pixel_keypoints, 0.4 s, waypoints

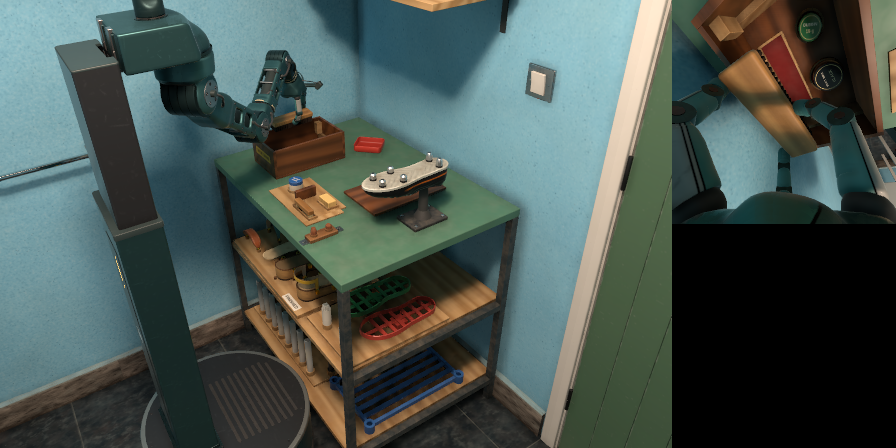R -149 -363 1966, -3 75 66, -47 57 -67, 94, tips 0 -74 150, 18 10 153, -61 35 152. Base. Camera 913, -5 -84 -55

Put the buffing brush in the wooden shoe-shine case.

R454301507464339503448358508t500503501i491494495m504498501 B500500500
